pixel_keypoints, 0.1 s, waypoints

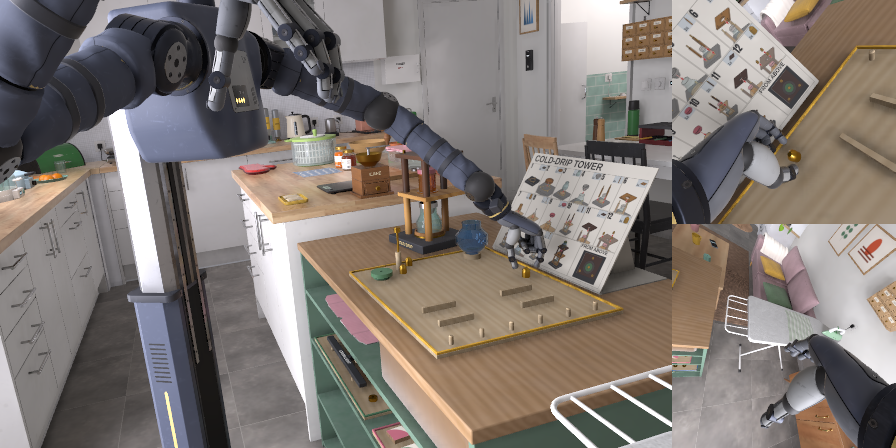R -60 -123 509, 9 97 24, 96 -3 -26, 96, tips 15 -12 123, 21 106 124, 4 106 125, -13 107 122, -28 104 102. L 465 95 1320, 9 97 24, -99 7 10, 21, tips 15 -21 125, 15 -72 125, 6 -43 75, -10 -40 66, -21 -39 59. Base. Camera 496, -9 -97 -24

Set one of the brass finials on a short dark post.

R419118500 L687496504680567503694565504t499500500i500500500m500500500r500500500l500500500 B500500500
